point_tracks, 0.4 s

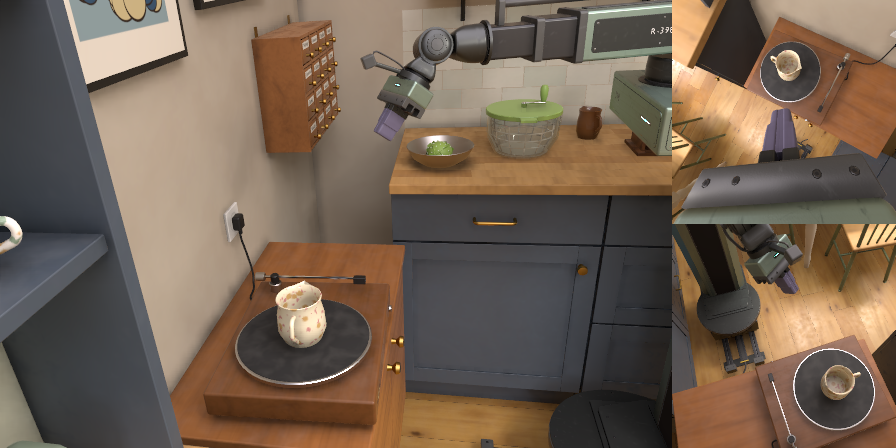R 97 -183 1070, -49 86 11, -44 -35 83, 0. Camera 805, -7 -90 -43
0: (415.0, 75.6, 1.057)
1: (386.7, 131.2, 1.062)
2: (381.5, 129.0, 1.078)

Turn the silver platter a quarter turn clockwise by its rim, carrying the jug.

0: (415.2, 85.6, 1.065)
1: (387.1, 140.7, 1.070)
2: (381.9, 138.4, 1.087)
